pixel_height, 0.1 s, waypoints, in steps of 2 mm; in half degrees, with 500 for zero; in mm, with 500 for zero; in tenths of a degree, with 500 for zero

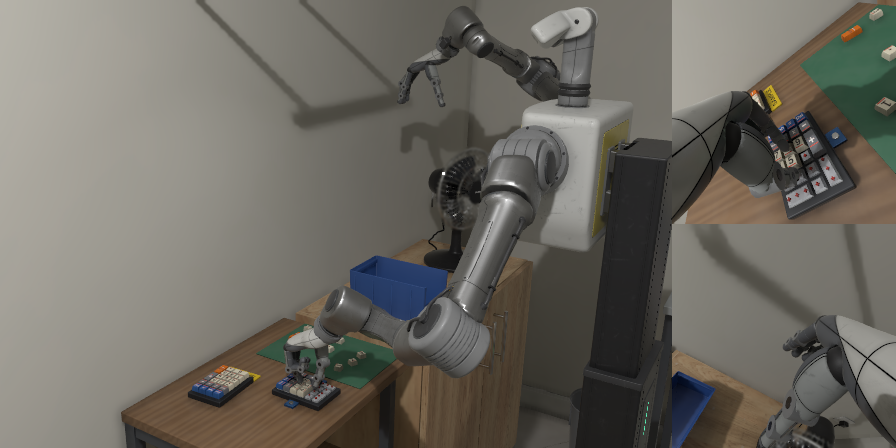R 236 265 1991, 0 100 0, -80 0 60, 104, tips 9 -10 133, 25 112 135, 7 113 135, -11 113 131. L -58 803 1414, 0 100 0, 85 0 -53, 13, tips 15 -30 134, 17 -70 135, 7 -47 75, -11 -44 68. Base. Camera 1647, 0 30 95, 100 -1 0

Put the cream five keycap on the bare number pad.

R420100691500500500500t500500500i500500500m500500500r500500500 L307376426500500500501t500499501i499498500m500500501r500500502 B500500500
